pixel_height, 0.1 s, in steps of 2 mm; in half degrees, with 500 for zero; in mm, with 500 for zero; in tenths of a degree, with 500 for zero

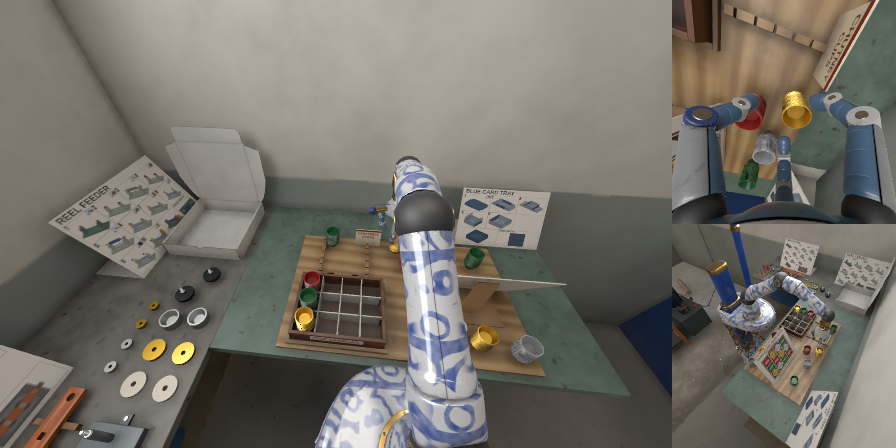R 204 605 601, 0 100 -2, 31 2 95, 65, tips 0 -40 147, 35 20 147, -35 20 147. Base. Camera 1567, 0 68 73, 100 0 0

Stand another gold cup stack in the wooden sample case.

R398227480501501500501t500500500i500500500m500500500 B500500500
